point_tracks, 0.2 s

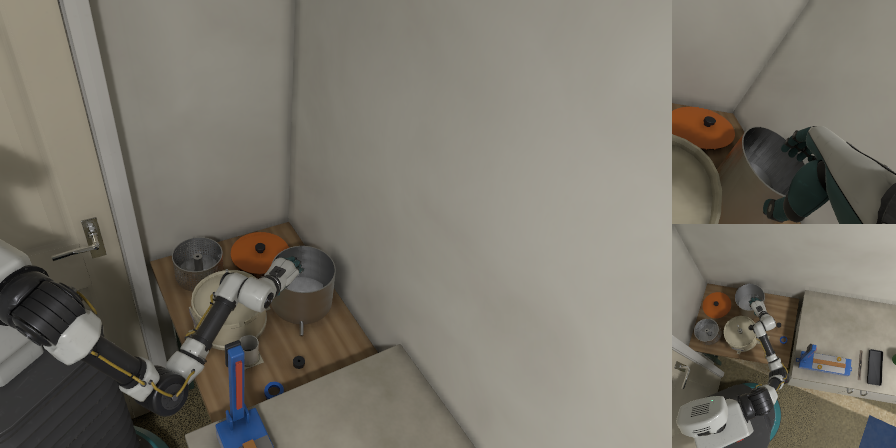R -154 161 1602, 9 39 92, 40 -86 33, 70, tips 15 4 124, 21 89 125, 4 89 126, -13 90 121, -27 91 108. Base. Camera 1390, 8 -74 -67
0: (274.5, 265.1, 1.493)
1: (275.7, 292.1, 1.588)
2: (288.9, 264.7, 1.617)
3: (0.015, 0.004, 0.124)
4: (0.021, 0.089, 0.125)
5: (0.004, 0.089, 0.126)
6: (-0.013, 0.090, 0.121)
7: (-0.027, 0.091, 0.108)
base: (0.000, 0.000, 0.000)

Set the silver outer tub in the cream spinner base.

0: (275.0, 264.0, 1.496)
1: (276.9, 291.1, 1.591)
2: (289.5, 263.4, 1.621)
5: (0.004, 0.090, 0.126)
7: (-0.027, 0.092, 0.108)
